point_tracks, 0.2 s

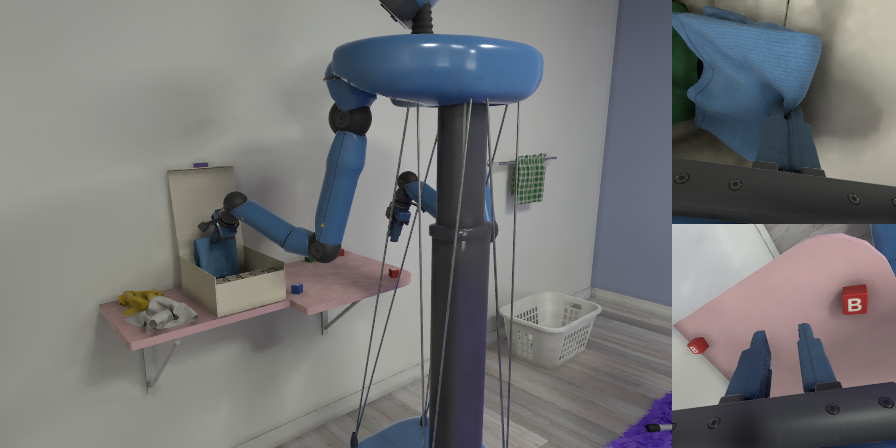R 212 45 1784, -19 87 46, 27 49 -83, 28. L -409 51 1628, -45 51 73, -40 -85 35, 4. Base. Camera 556, -1 -98 -21
0: (399.6, 206.6, 1.729)
1: (389.2, 231.7, 1.804)
2: (393.9, 238.3, 1.764)
10: (225.2, 219.8, 1.540)
11: (214.1, 235.0, 1.632)
12: (216.3, 241.1, 1.624)
base: (0.000, 0.000, 0.000)

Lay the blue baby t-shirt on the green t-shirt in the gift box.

0: (399.7, 206.6, 1.729)
1: (389.3, 231.7, 1.804)
2: (394.0, 238.3, 1.764)
10: (225.7, 222.0, 1.541)
11: (214.6, 237.2, 1.632)
12: (216.6, 242.8, 1.624)
